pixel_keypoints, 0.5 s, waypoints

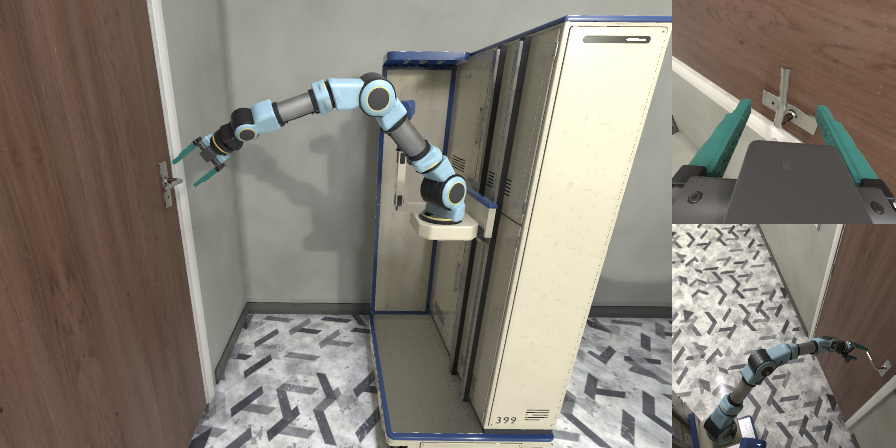R -441 -154 1014, -80 46 37, -58 -75 -33, 74. Camera 1259, 1 -94 -33

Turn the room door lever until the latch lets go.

R356414540337455531325436547
